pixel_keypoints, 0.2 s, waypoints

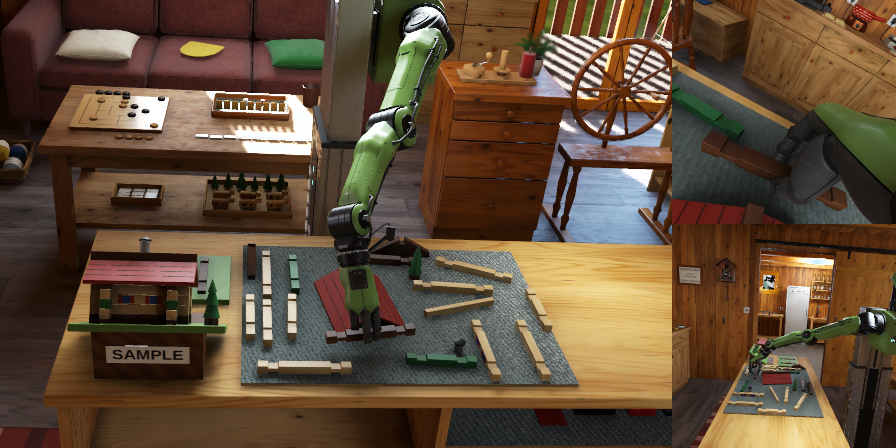R 67 214 1652, 9 85 53, 10 52 -85, 13, tips 15 31 124, 24 59 125, 7 61 125, -10 41 59. Base. Camera 1036, 8 -87 -49

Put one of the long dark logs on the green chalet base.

R530583499532652495534661502t501513496i499493498m500496499r500501498 B500500500
